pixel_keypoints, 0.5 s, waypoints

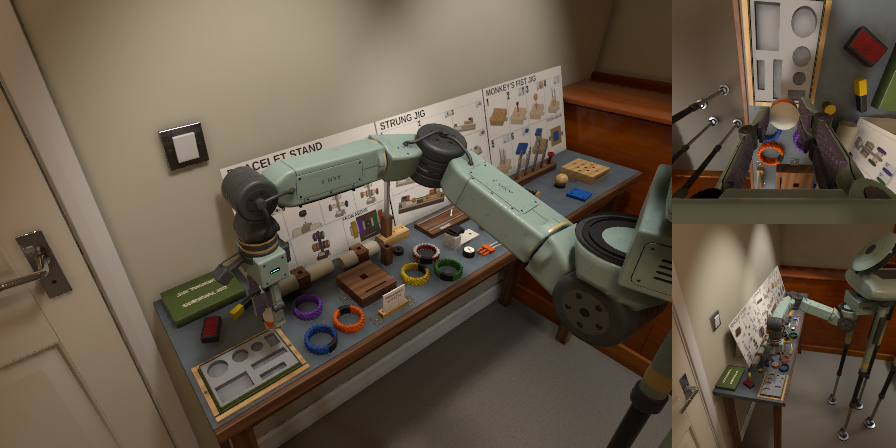R -118 159 764, 5 84 54, -62 -40 68, 36. Base. Camera 1474, -5 -84 -54

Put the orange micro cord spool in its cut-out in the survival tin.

R426552500442639504429618496 B530586478
